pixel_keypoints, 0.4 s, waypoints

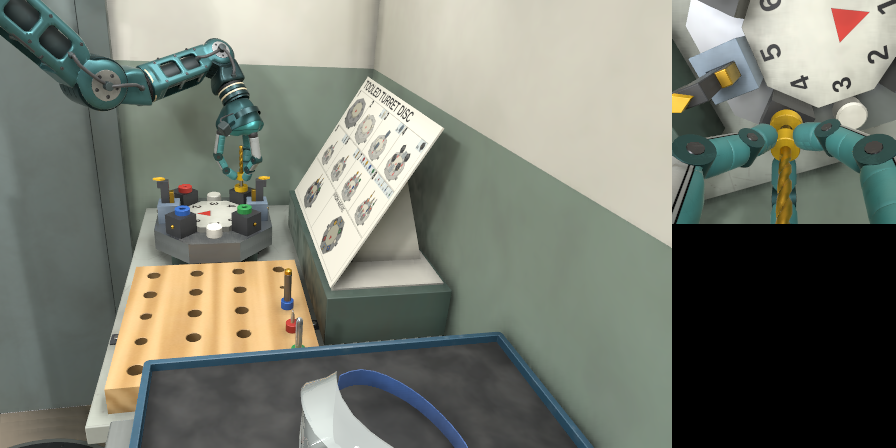R -207 -112 1154, -4 91 42, -77 -29 56, 15, tips 0 -14 152, 14 8 152, -14 8 152. Base. Camera 1387, 6 -91 -42

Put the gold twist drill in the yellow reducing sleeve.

R404348504409430507402427500t500513494i485492492m516490491 B500500500
